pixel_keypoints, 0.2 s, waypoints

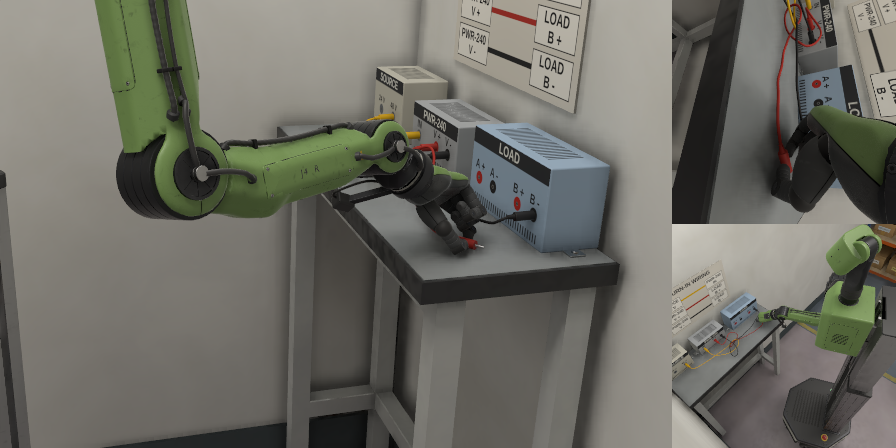R 184 32 1227, 58 81 11, 35 -37 86, 3, tips 18 33 106, 18 60 108, 6 44 69, -10 41 61. Base. Camera 460, 4 -93 -36

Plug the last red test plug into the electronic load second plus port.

R575439499632539501634531498t500500500i500498499m500500502r500500502 B500500500
